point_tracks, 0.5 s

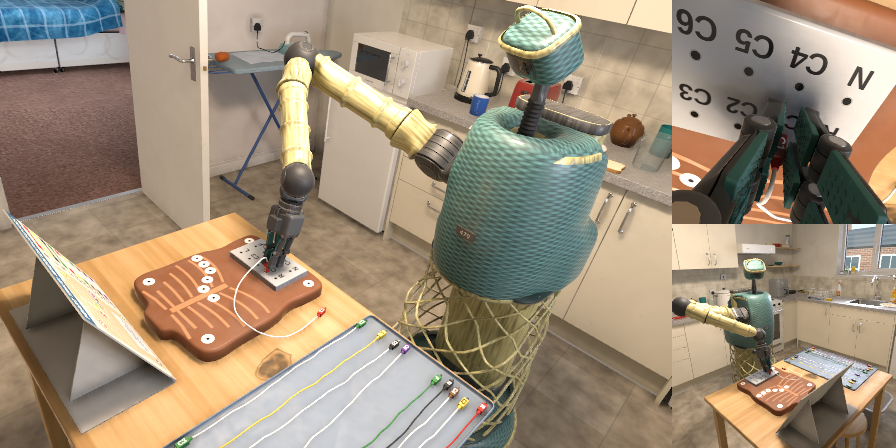R -168 96 1286, -31 90 31, 73 43 -53, 11. Base. Camera 846, 12 -85 -51
0: (284.9, 218.4, 1.249)
1: (268.9, 256.0, 1.294)
2: (276.5, 261.4, 1.277)
base: (0.000, 0.000, 0.000)

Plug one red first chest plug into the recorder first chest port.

0: (284.7, 218.5, 1.249)
1: (266.9, 254.7, 1.299)
2: (278.2, 262.8, 1.274)
